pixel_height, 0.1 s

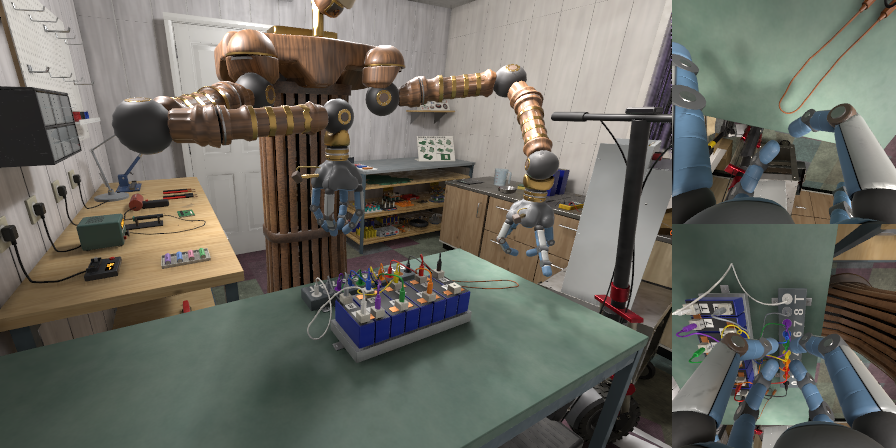R 5 296 832, 1 100 -1, 32 0 95, 30, tips 0 -25 179, 25 0 179, 0 25 179, -25 0 179. L 586 424 934, 0 100 0, -100 -1 7, 25, tips 0 22 163, 143 0 160, 0 -22 163, -143 0 160. Base. Camera 529, 0 33 94, 100 -1 0

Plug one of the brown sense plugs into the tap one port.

R335221248500500500499t500500500i500500500m500501500r500500500 L523256099500494499501t500500499i504500496m500500500r496500496 B500500500
